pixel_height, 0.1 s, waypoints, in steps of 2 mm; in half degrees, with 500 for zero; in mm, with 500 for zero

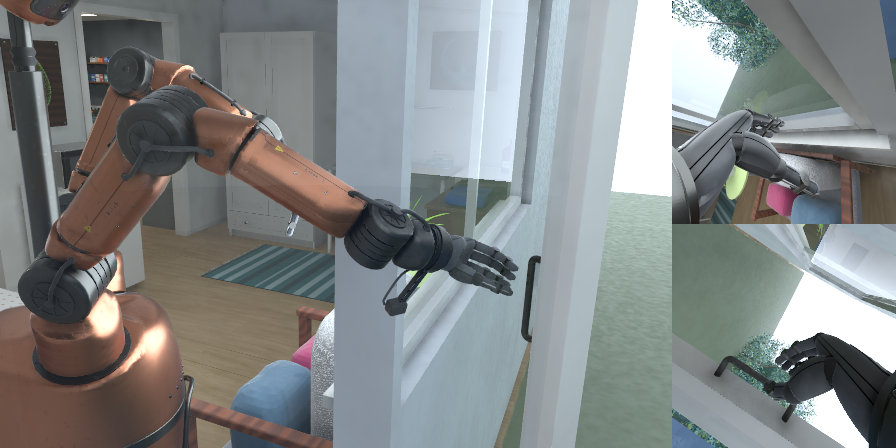R 244 296 756, 88 41 -24, 26 1 97, 27, tips 13 20 104, 18 59 105, 3 60 105, -10 60 102. L -44 320 1114, 0 100 0, -94 0 -33, 81, tips 13 10 103, 18 -89 104, 3 -89 105, -11 -90 102. Camera 1691, 0 27 96, 100 -1 0

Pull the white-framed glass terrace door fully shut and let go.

R521285698500500500491t500504500i500494500m500495500r500494500 L312229686
